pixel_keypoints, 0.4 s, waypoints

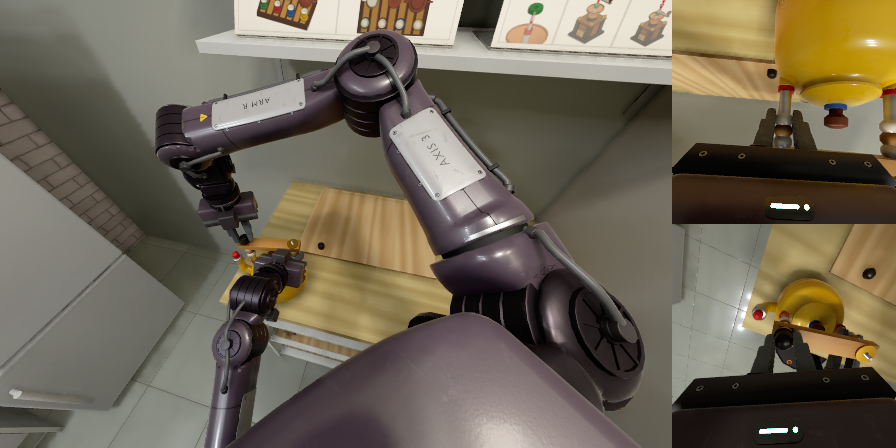R -234 31 565, 0 67 74, 97 -18 16, 23. L -111 86 610, 19 -22 96, -97 -17 15, 21. Base. Head -35 48. Camera 647, 0 -67 -74

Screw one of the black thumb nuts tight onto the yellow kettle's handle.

R390465502404515515410520488 L439574502456544499462546504 B500500500 E501500
